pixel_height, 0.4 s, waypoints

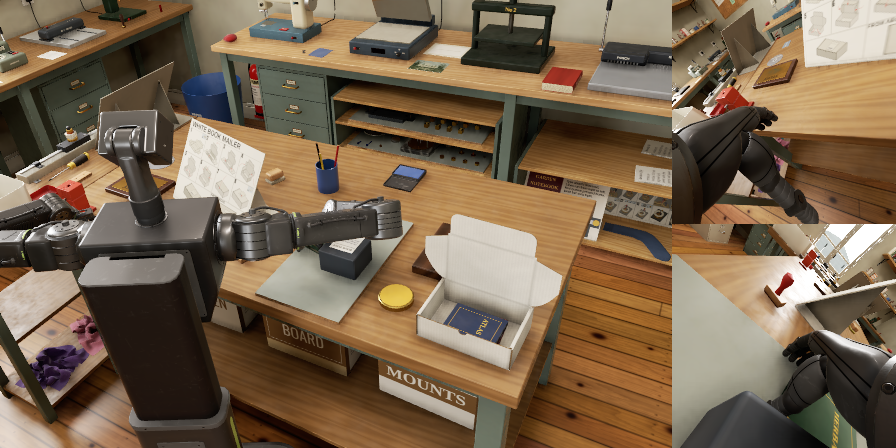R -162 1130 1436, -4 100 3, -86 -5 51, 72, tips 13 -3 104, 17 82 105, 3 82 105, -11 82 102, -23 82 89. L -808 1026 1440, 19 98 1, 18 -2 -98, 81, tips 13 25 95, 17 -103 96, 3 -104 96, -11 -105 93, -24 -100 76. Base. Camera 1155, -4 58 81, 100 7 0

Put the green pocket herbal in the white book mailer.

R307237059500500499508t500481492i500520492m500518494r501517494l500516489 L094236129t500500500i500499499m500499499l500499499 B500500500
